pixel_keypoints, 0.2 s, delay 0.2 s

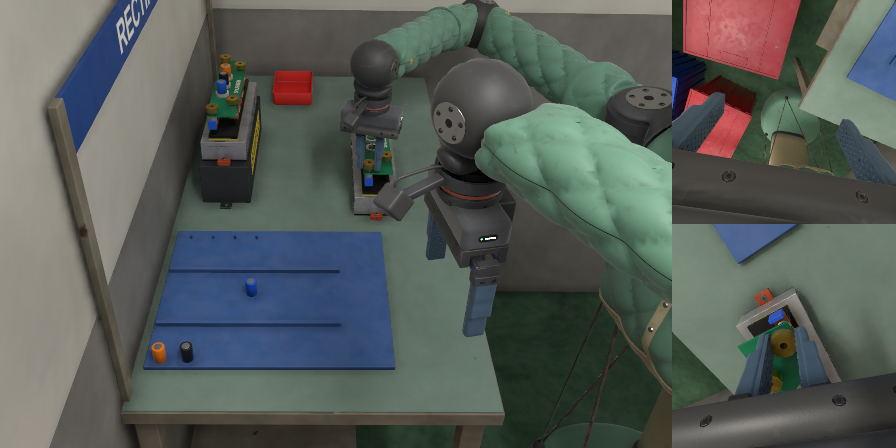R 66 -122 1408, -2 79 61, -96 -18 20, 22. L 125 64 755, -1 79 61, -21 -60 77, 110. Base. Camera 876, 2 -79 -61

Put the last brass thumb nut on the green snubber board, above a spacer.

R535326500544410500519404501 L630449500597532500638653500 B500500500
